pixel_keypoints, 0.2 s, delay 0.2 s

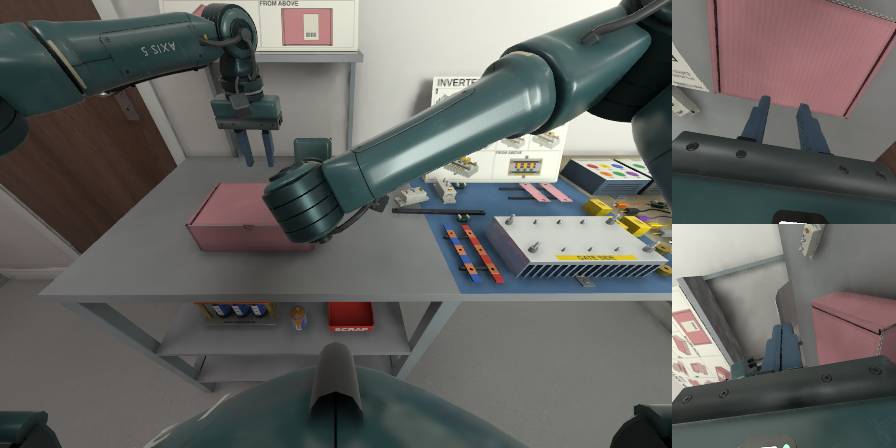R -29 -98 405, 0 -37 93, -1 93 37, 0. L -162 -137 480, -2 71 70, -100 -1 -2, 34. Base. Head 0 42. Camera 1183, 0 -74 -67

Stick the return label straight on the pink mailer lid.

R477438499 L409311499 B500562501
